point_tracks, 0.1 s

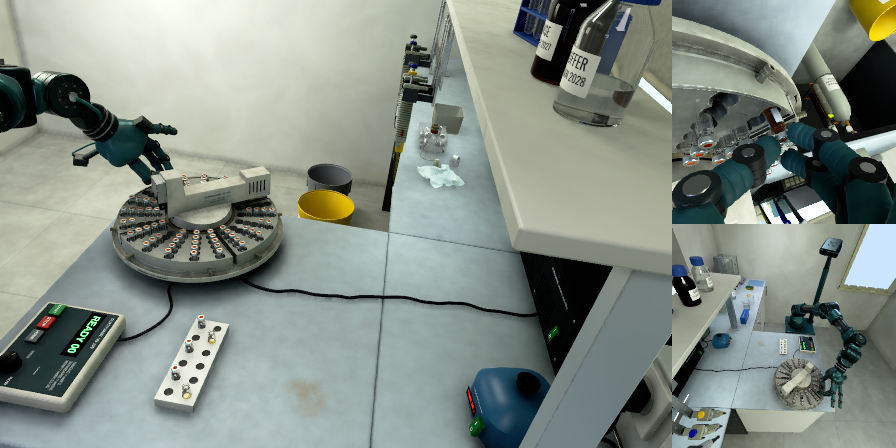R -358 -109 1045, 43 44 79, -22 -80 56, 1, tips 0 -12 144, 35 93 137, 12 10 147, -12 5 145, -35 93 137. Camera 1525, 11 -83 -55
0: (116.6, 136.8, 0.950)
1: (161.5, 174.0, 1.039)
2: (161.2, 166.3, 1.051)
3: (0.000, -0.012, 0.144)
4: (0.035, 0.093, 0.137)
5: (0.012, 0.010, 0.147)
6: (-0.012, 0.005, 0.145)
7: (-0.035, 0.093, 0.137)

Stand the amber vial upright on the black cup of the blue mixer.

0: (115.2, 126.8, 0.939)
1: (160.6, 165.1, 1.029)
2: (160.4, 157.9, 1.040)
3: (0.000, -0.008, 0.142)
4: (0.035, 0.086, 0.141)
5: (0.012, 0.005, 0.145)
6: (-0.012, 0.004, 0.145)
7: (-0.035, 0.086, 0.141)
